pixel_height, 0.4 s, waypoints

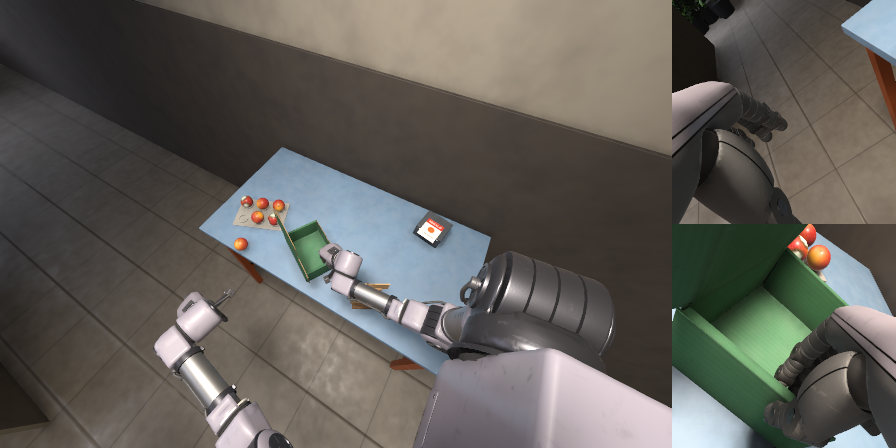R -31 912 374, 1 100 0, -58 0 81, 4, tips 16 37 124, 21 57 126, 5 55 125, -12 42 56, -28 39 51. L -395 789 172, 0 100 0, 86 0 -51, 96, tips 15 12 123, 26 -105 124, 5 -106 125, -16 -106 122, -40 -102 103. Base. Head -60 58. Camera 980, 0 85 52, 100 0 0

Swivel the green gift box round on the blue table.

R332257068499452500496t502526489i499484494m500489494r500499500l500500500 L210308191
